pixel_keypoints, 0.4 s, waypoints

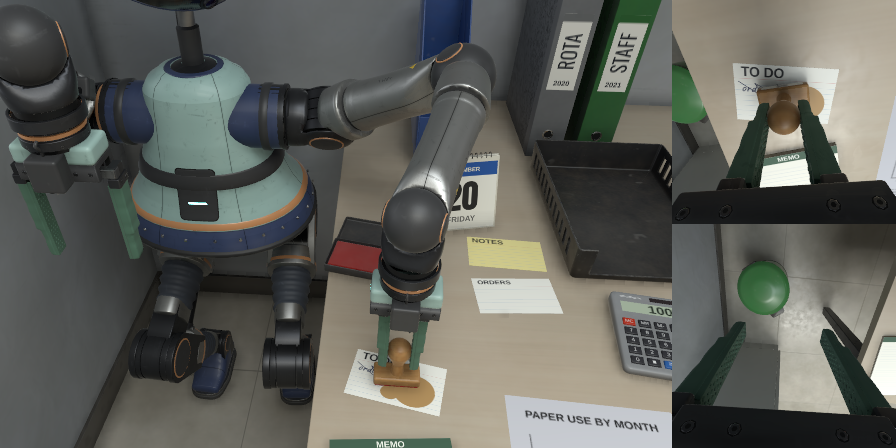R -272 23 626, 0 78 62, 100 5 -6, 80. L 82 174 723, 0 78 63, 99 9 -10, 29. Camera 636, 0 -78 -62

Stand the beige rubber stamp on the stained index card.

R228392500 L569603501588702500535694503
